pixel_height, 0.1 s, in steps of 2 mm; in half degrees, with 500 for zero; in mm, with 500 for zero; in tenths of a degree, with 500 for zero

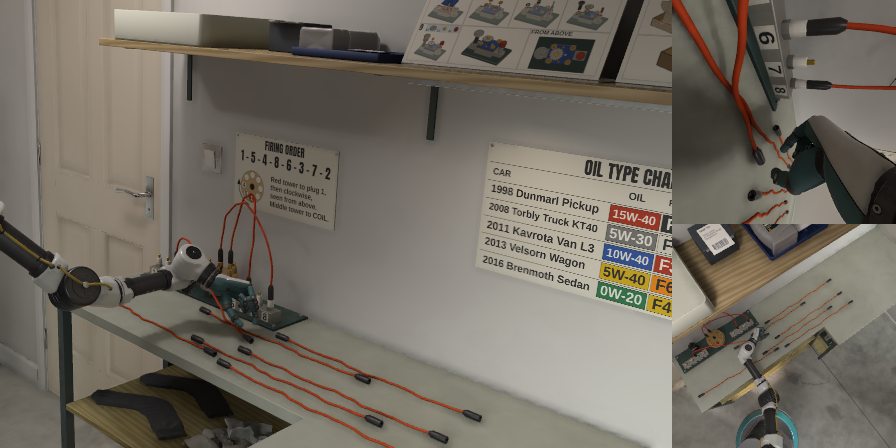R -185 744 1817, 44 65 -62, 82 0 58, 15, tips 15 26 124, 15 68 125, 6 44 74, -10 40 66, -21 39 59. Base. Camera 1595, 2 25 97, 100 -6 0

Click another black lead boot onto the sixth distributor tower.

R246326418500501500501t500500500i500500500m500500500r500500500l500500500 B500500500
